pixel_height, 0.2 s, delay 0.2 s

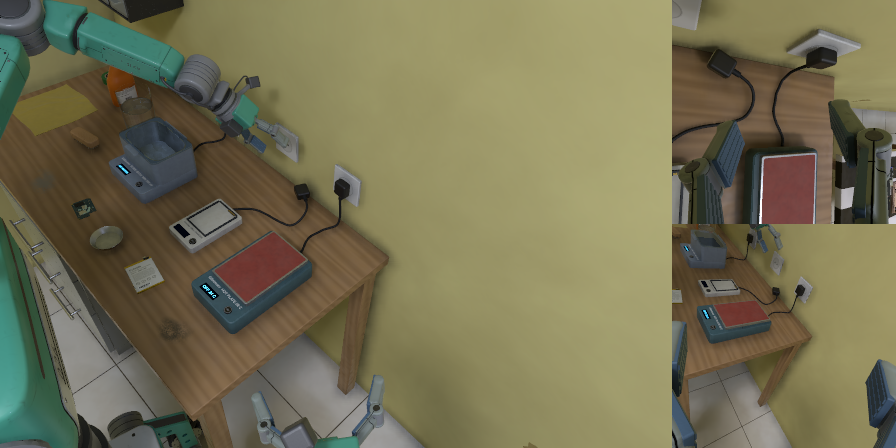R 12 558 258, -9 27 96, 99 -12 12, 116. L -102 723 909, 65 76 7, 71 -57 -40, 65. Base. Camera 965, 4 73 68, 100 -6 0

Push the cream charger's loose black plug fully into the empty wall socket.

R318388407500500500500 L279155187537536523490 B500500500
